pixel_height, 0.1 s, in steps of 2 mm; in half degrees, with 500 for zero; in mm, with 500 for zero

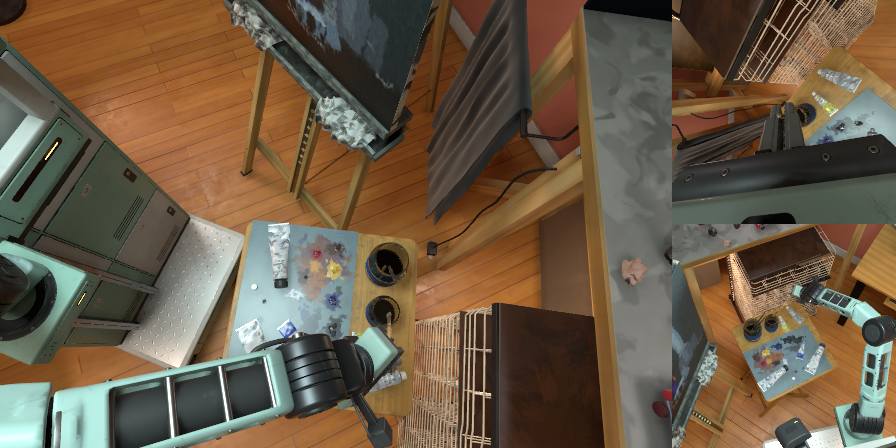R 115 624 -34, 58 82 1, -59 43 -68, 4. Camera 1617, 4 95 31, 100 -4 0

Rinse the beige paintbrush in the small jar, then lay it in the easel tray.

R390360493500500500496
